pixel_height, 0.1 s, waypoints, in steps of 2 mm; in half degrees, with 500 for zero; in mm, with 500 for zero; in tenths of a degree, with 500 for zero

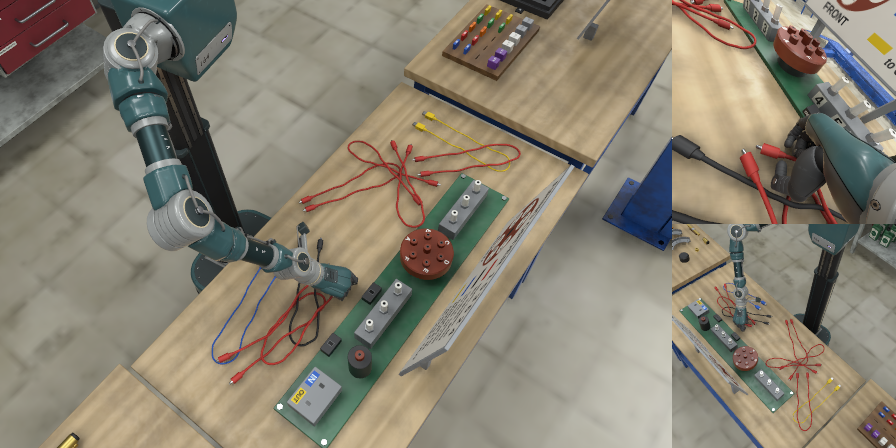R -68 1381 673, -6 99 15, 100 7 -4, 12, tips 17 28 107, 17 66 108, 6 44 74, -10 40 66, -21 39 60. Base. Camera 2181, -4 85 53, 100 5 0

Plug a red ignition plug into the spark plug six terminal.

R335284400500500500493t500505500i500495500m500500499r500500499l501500500 B499500500
